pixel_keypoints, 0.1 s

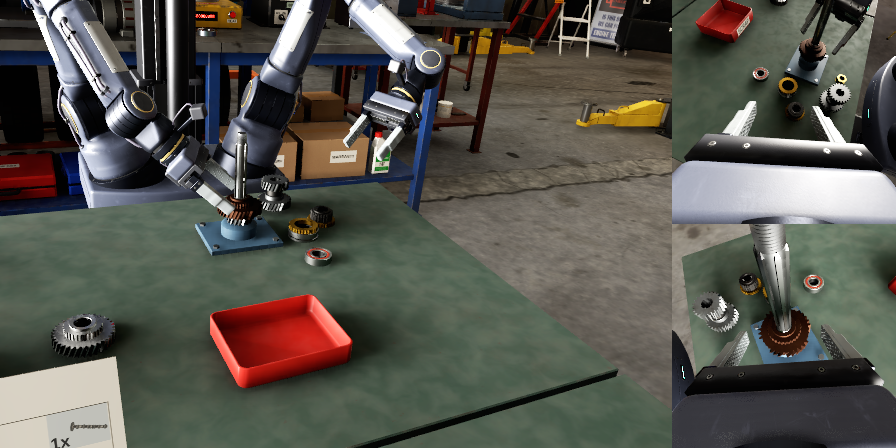R -201 -55 1173, 70 61 37, 9 44 -89, 105. L 59 -156 1262, -60 77 -24, -71 -36 60, 78. Base. Camera 1362, 10 -90 -43

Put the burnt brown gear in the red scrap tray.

R353401506404444505401484505 L562320500511373500546394500 B500500500
